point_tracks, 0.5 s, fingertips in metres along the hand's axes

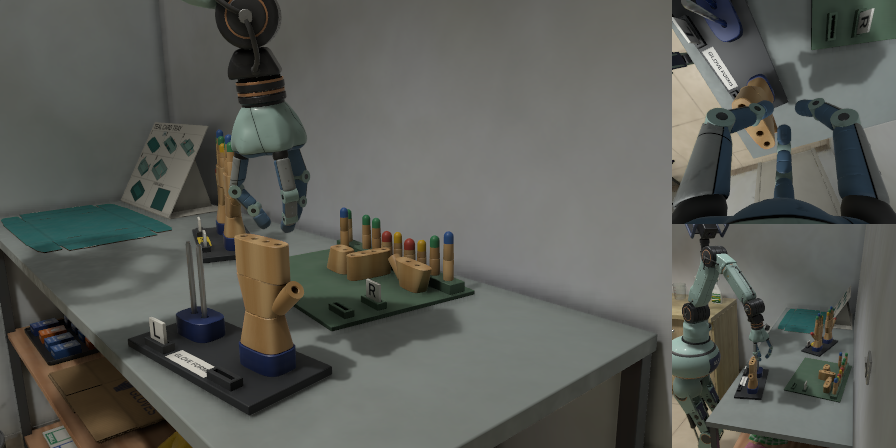R -72 -9 795, 12 94 32, 99 -8 -13, 29, tips 0 -22 146, 20 12 147, -19 11 147. Base. Camera 372, -3 -97 -22
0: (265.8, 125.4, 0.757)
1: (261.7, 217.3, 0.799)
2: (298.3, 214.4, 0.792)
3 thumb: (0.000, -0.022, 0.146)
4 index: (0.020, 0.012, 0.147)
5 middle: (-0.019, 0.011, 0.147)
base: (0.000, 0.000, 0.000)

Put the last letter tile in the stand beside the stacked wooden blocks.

0: (326.9, 150.0, 0.866)
1: (321.4, 231.7, 0.895)
2: (345.4, 228.4, 0.903)
3 thumb: (0.000, -0.020, 0.146)
4 index: (0.016, 0.009, 0.146)
5 middle: (-0.016, 0.009, 0.146)
